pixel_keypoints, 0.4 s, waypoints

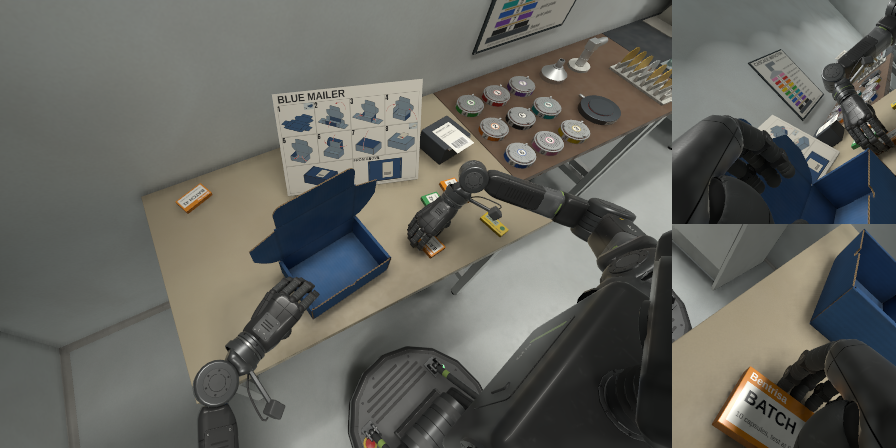R 264 44 987, -1 51 86, -80 51 -31, 53, tips 15 14 124, 21 82 125, 4 83 125, -13 80 121, -27 81 109. L -63 163 709, 35 -12 93, -52 80 30, 36, tips 15 -21 124, 21 -72 125, 4 -72 125, -13 -73 121, -28 -75 109. Base. Camera 885, 1 -51 -86

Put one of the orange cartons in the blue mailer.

R604481478599508477585523482t500512499i500492500m500495500r500499500l500496500 L439651500463629499475603501t500500500i500499499l500500500 B500500500
